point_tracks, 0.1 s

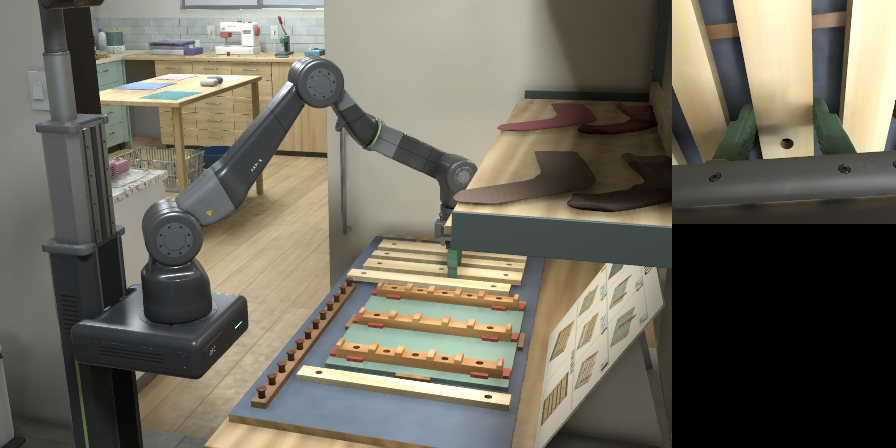R 269 103 1791, 2 95 30, -31 29 -91, 49. Base. Camera 685, -2 -95 -30
0: (454.9, 217.8, 1.755)
1: (456.1, 263.1, 1.823)
2: (451.0, 273.7, 1.760)
base: (0.000, 0.000, 0.000)

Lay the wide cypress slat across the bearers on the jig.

0: (455.3, 218.1, 1.754)
1: (456.0, 263.9, 1.817)
2: (451.6, 273.1, 1.764)
